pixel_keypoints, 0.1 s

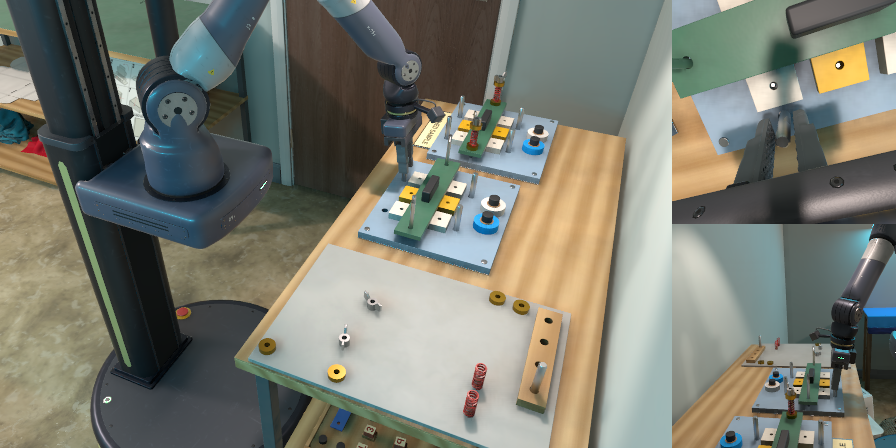R 153 -130 1285, 12 82 56, -42 56 -72, 20. Base. Camera 1531, 1 -79 -62

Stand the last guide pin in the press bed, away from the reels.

R565325493 B500500500
